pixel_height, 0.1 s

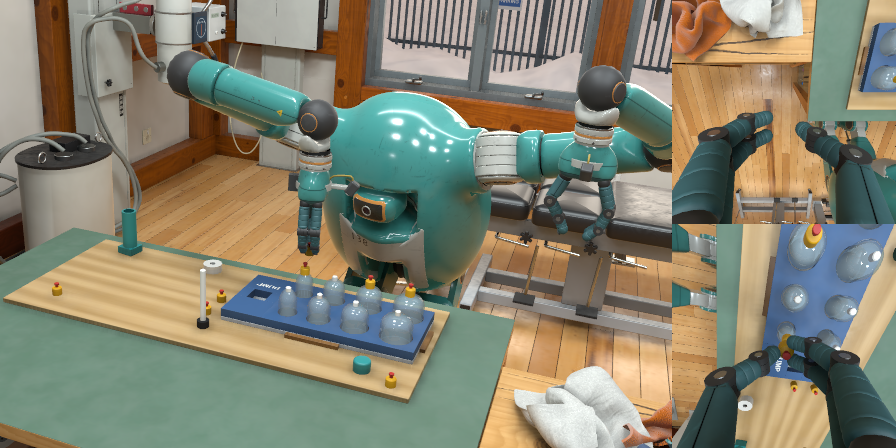R -15 555 1317, -1 100 -4, -8 -4 -100, 6, tips 0 -12 145, 12 11 146, -12 11 146. L 430 446 1192, 0 100 -1, -92 0 39, 24, tips 0 21 146, 12 -20 147, -12 -20 147. Base. Camera 690, 2 36 93, 100 -6 0

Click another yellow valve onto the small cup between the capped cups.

R330250131499504500494t500509497i500494498m500494498 L575227243500500500501t500500500i500500500m500500500 B500500500
